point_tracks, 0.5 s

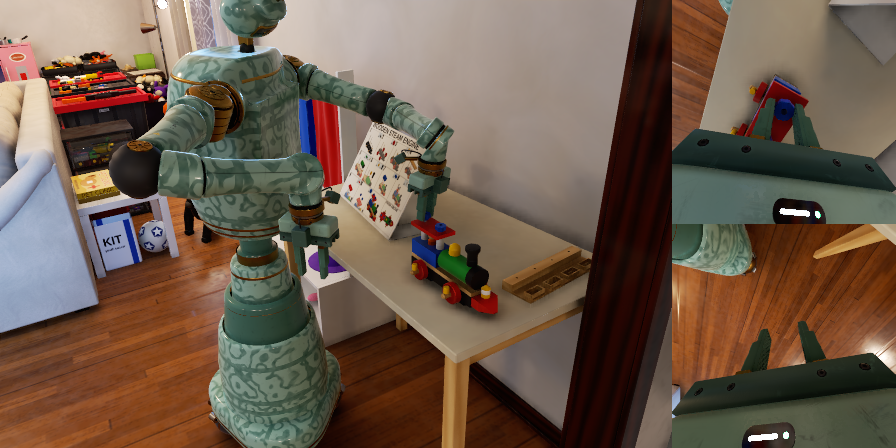R -47 96 1050, 7 90 43, 92 11 -38, 39. L 230 -27 1310, -2 86 51, 73 -34 60, 26. Base. Camera 711, -6 -90 -43
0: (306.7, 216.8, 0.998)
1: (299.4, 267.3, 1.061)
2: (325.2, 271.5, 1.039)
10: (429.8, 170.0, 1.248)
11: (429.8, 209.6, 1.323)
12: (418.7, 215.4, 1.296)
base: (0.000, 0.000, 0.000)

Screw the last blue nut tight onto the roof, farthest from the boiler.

0: (306.7, 216.7, 0.998)
1: (299.4, 267.3, 1.061)
2: (325.2, 271.4, 1.039)
10: (426.0, 171.1, 1.245)
11: (434.9, 211.9, 1.311)
12: (413.1, 213.6, 1.310)
